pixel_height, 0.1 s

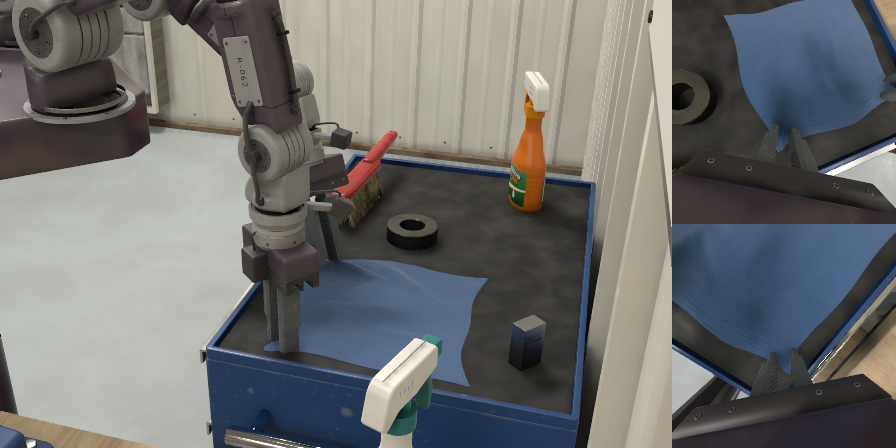R -67 612 878, 1 100 0, 53 0 -85, 20. L -14 609 1085, 22 94 -26, -76 0 -65, 21. Camera 626, 0 46 89, 100 0 0

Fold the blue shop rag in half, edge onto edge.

R283337010500500501490 L325257013500500501490
